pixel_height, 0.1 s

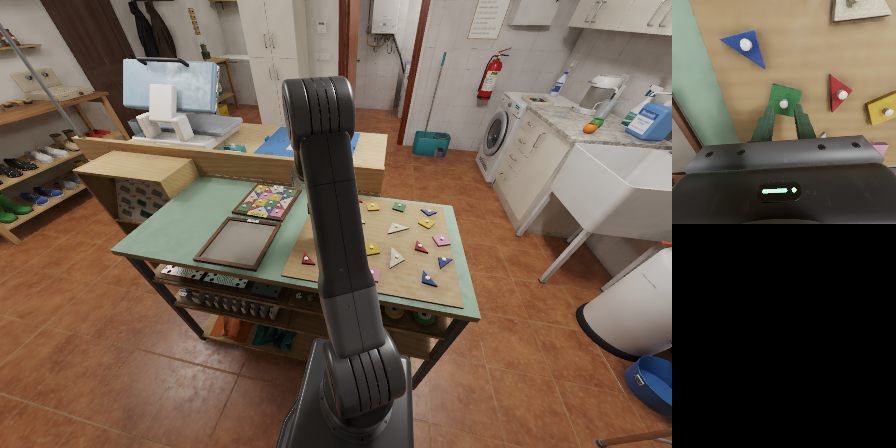R -39 603 650, 0 100 0, 98 0 -20, 28. Base. Head 11 42. Camera 666, 0 67 74, 100 0 0

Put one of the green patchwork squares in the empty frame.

R324227059 B500500500
